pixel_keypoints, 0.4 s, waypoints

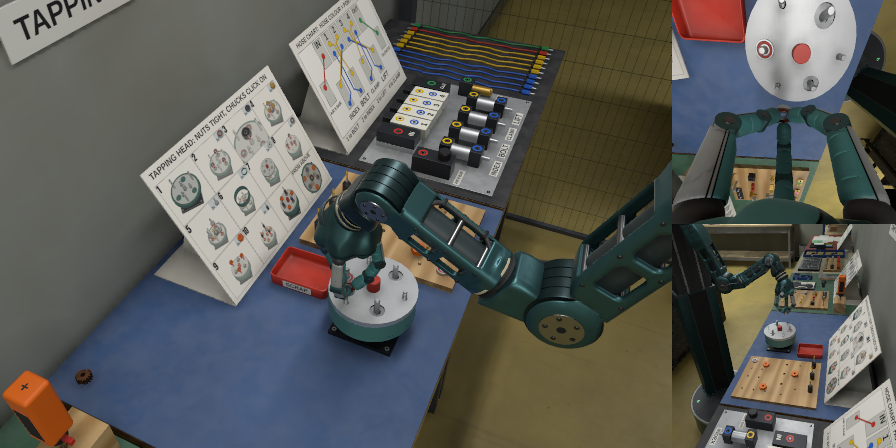R 19 93 920, 1 74 68, 64 52 -57, 11, tips 0 -14 150, 12 7 151, -12 7 151. Base. Camera 846, -1 -73 -68

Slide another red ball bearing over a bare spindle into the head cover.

R511505499507582496514593503t500507497i488493493m512493493 B459502428
